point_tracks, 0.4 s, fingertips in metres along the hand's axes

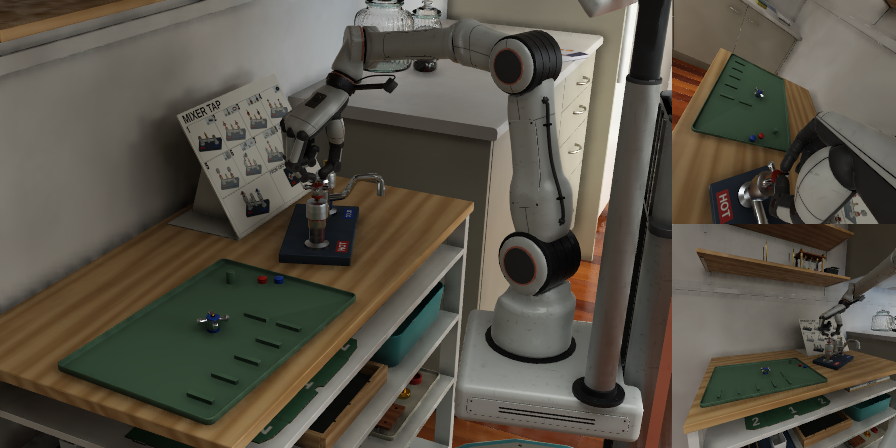R -43 -89 1935, 0 92 39, -80 23 -56, 0, tips 24 49 155, 26 79 158, 9 62 106, -14 57 94, -30 55 85. Base. Camera 857, 1 -92 -40
0: (314.2, 124.1, 1.888)
1: (318.4, 178.8, 1.940)
2: (310.5, 180.9, 1.929)
3 thumb: (0.024, 0.049, 0.155)
4 index: (0.026, 0.079, 0.158)
5 middle: (0.009, 0.062, 0.106)
6 ring: (-0.014, 0.057, 0.094)
7 little: (-0.030, 0.055, 0.085)
base: (0.000, 0.000, 0.000)

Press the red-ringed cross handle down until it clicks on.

0: (314.2, 125.0, 1.889)
1: (318.4, 179.7, 1.942)
2: (310.4, 181.8, 1.930)
3 thumb: (0.024, 0.055, 0.155)
4 index: (0.027, 0.075, 0.157)
